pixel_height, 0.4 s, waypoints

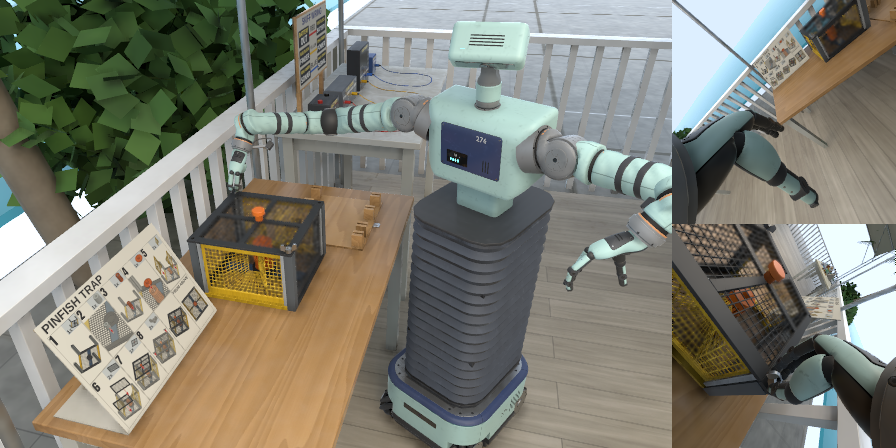R -325 771 1513, -21 98 6, -22 1 -97, 11, tips 11 25 105, 20 47 105, 6 50 105. L 465 610 797, 0 100 0, 100 0 1, 81, tips 13 10 103, 18 -89 104, 3 -90 105. Base. Camera 972, -1 52 86, 100 2 0

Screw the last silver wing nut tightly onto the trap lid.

R234187200499573500489t502508498i500498499m499496499 L595281361
